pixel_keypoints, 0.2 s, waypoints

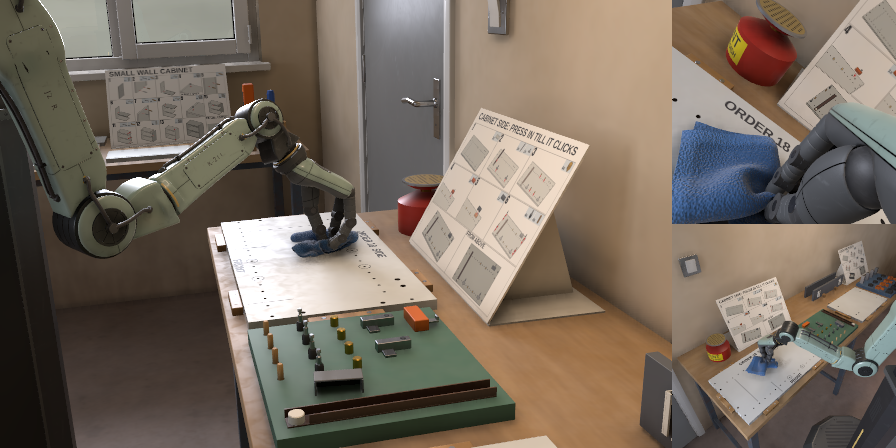R -14 24 1437, 3 96 28, 98 -9 20, 0, tips 20 46 150, 28 64 151, 5 61 150, -16 59 146. Base. Camera 457, -4 -96 -28

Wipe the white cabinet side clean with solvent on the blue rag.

R495437476492531476502530476t505539482i498475489m501490495r500500500 B500500500
